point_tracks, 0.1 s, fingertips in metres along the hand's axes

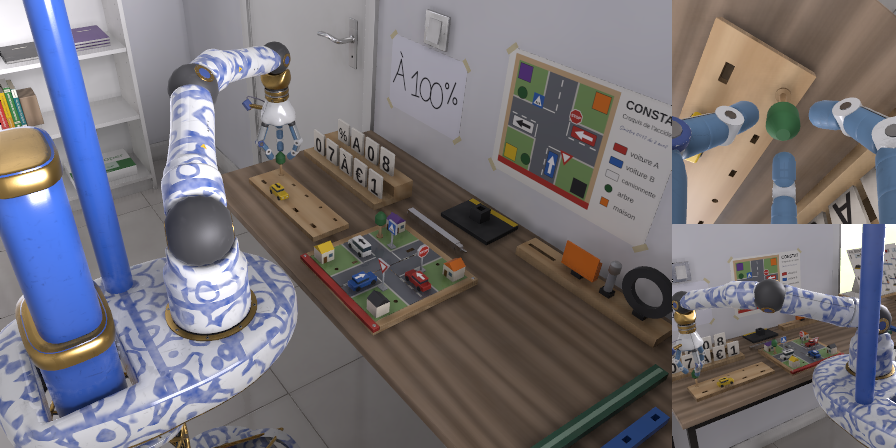R -145 -189 1571, 0 82 57, 82 -33 47, 40, tips 0 -28 146, 24 14 146, -24 14 146. Base. Camera 827, 0 -82 -57
0: (276.8, 108.0, 1.502)
1: (269.2, 153.9, 1.557)
2: (289.2, 147.6, 1.585)
3 thumb: (0.000, -0.028, 0.146)
4 index: (0.024, 0.014, 0.146)
5 middle: (-0.024, 0.014, 0.146)
base: (0.000, 0.000, 0.000)

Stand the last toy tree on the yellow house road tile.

0: (277.1, 112.5, 1.508)
1: (270.7, 157.6, 1.565)
2: (288.3, 152.0, 1.590)
3 thumb: (0.000, -0.025, 0.146)
4 index: (0.021, 0.012, 0.146)
5 middle: (-0.020, 0.012, 0.146)
